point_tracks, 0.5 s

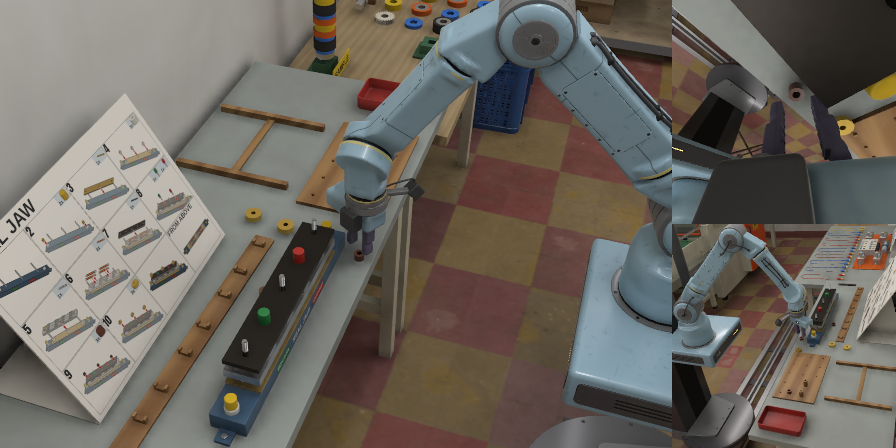R 49 36 1422, 0 75 66, -65 -49 57, 26. Base. Camera 1003, 0 -75 -66
0: (365.5, 188.2, 1.344)
1: (373.6, 251.5, 1.409)
2: (354.9, 237.3, 1.436)
base: (0.000, 0.000, 0.000)

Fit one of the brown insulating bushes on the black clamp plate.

0: (364.1, 199.0, 1.362)
1: (372.2, 261.1, 1.427)
2: (353.8, 246.9, 1.454)
